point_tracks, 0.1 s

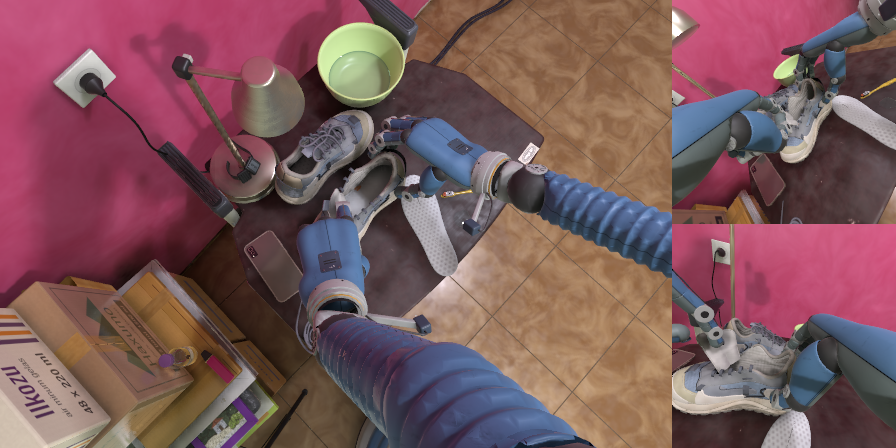R 123 -118 969, -45 19 87, -51 -86 -8, 79, tips 26 24 198, 37 127 200, 7 130 200, -22 124 194. L 9 70 875, 0 19 98, 20 96 -18, 0, tips 56 -124 151, 50 -177 192, 9 -64 103, -18 -60 95. Camera 1019, -1 -22 -98
0: (424.1, 152.2, 0.864)
1: (401.0, 189.1, 0.973)
2: (379.0, 150.6, 0.965)
3: (0.026, 0.024, 0.198)
4: (0.037, 0.127, 0.200)
5: (0.007, 0.130, 0.200)
6: (-0.022, 0.124, 0.194)
10: (339.8, 250.0, 0.758)
11: (340.4, 262.4, 0.874)
12: (338.3, 252.7, 0.877)
13: (0.056, -0.124, 0.151)
14: (0.050, -0.177, 0.192)
15: (0.009, -0.064, 0.103)
16: (-0.018, -0.060, 0.095)

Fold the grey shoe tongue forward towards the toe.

0: (424.0, 152.3, 0.865)
1: (399.3, 186.3, 0.972)
2: (380.5, 153.6, 0.966)
3: (0.027, 0.033, 0.197)
4: (0.037, 0.122, 0.200)
5: (0.007, 0.126, 0.199)
10: (339.6, 250.6, 0.758)
11: (339.7, 262.9, 0.874)
12: (337.7, 253.2, 0.878)
14: (0.050, -0.175, 0.193)
16: (-0.018, -0.061, 0.094)
